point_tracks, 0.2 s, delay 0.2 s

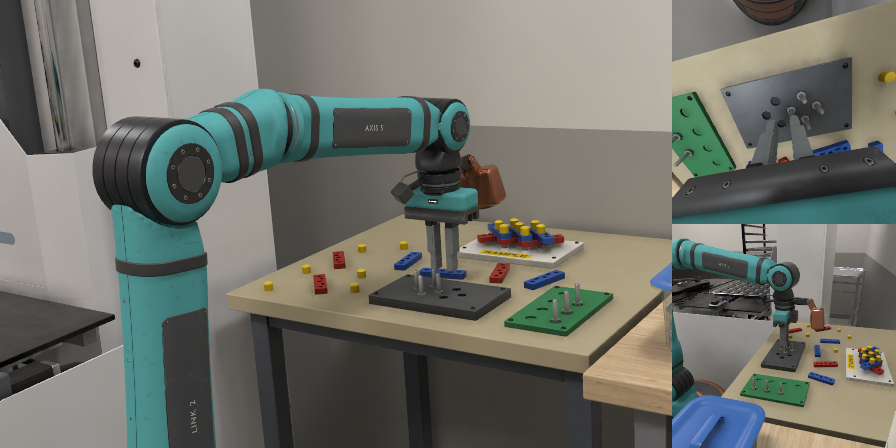R 174 61 1627, 8 96 25, -80 -9 59, 18. Camera 549, -8 -96 -25
0: (439.3, 188.7, 1.597)
1: (453.5, 262.3, 1.616)
2: (433.0, 259.7, 1.639)

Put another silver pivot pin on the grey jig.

0: (506.6, 185.2, 1.528)
1: (520.5, 262.3, 1.547)
2: (498.1, 259.6, 1.569)
